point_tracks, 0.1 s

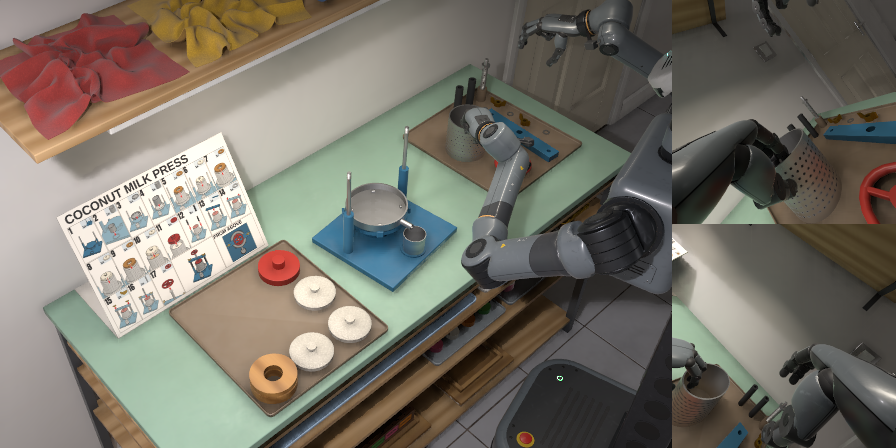R 511 -438 2104, -29 53 79, -79 -61 12, 66, tips 17 5 123, 27 88 125, 6 88 125, -13 40 66. L 365 -236 2166, -9 31 95, 18 94 -29, 19, tips 17 -30 124, 25 -66 124, 6 -65 124, -13 -40 66. Base. Camera 2236, 0 -71 -70
0: (559.9, 16.0, 2.009)
1: (550.0, 60.5, 2.099)
2: (522.3, 40.8, 2.109)
3: (0.017, 0.005, 0.123)
4: (0.027, 0.088, 0.125)
5: (0.006, 0.088, 0.125)
6: (-0.013, 0.040, 0.066)
10: (486.7, 112.8, 2.053)
11: (476.2, 139.4, 2.161)
12: (472.9, 125.9, 2.172)
13: (0.017, -0.030, 0.124)
14: (0.025, -0.066, 0.124)
15: (0.006, -0.065, 0.124)
16: (-0.013, -0.040, 0.066)
base: (0.000, 0.000, 0.000)

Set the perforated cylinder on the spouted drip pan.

0: (560.0, 16.0, 2.008)
1: (550.2, 60.6, 2.098)
2: (522.3, 40.7, 2.109)
3: (0.017, 0.004, 0.123)
6: (-0.013, 0.040, 0.067)
10: (486.7, 112.7, 2.052)
11: (475.8, 138.1, 2.162)
12: (473.1, 127.2, 2.171)
13: (0.017, -0.034, 0.124)
14: (0.025, -0.063, 0.124)
15: (0.006, -0.060, 0.124)
